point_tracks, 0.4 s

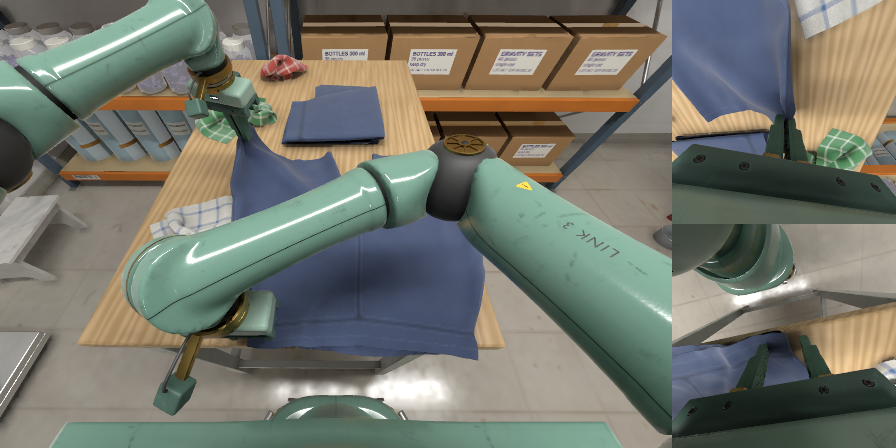R -133 169 391, 0 58 82, -100 0 0, 44. L -200 -196 545, 6 44 90, -94 -27 20, 4. Base. Head 0 55. Camera 1243, 0 -57 -82
0: (221.2, 308.2, 0.293)
1: (270.3, 330.9, 0.391)
2: (229.3, 331.1, 0.391)
10: (216.5, 80.8, 0.438)
11: (238.6, 131.8, 0.548)
12: (248.1, 134.0, 0.543)
base: (0.000, 0.000, 0.000)
head: (-0.001, 0.960)

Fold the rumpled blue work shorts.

0: (225.8, 311.7, 0.303)
1: (272.4, 332.8, 0.401)
2: (232.5, 332.9, 0.401)
10: (216.3, 80.5, 0.437)
11: (238.2, 131.6, 0.547)
12: (248.2, 133.9, 0.542)
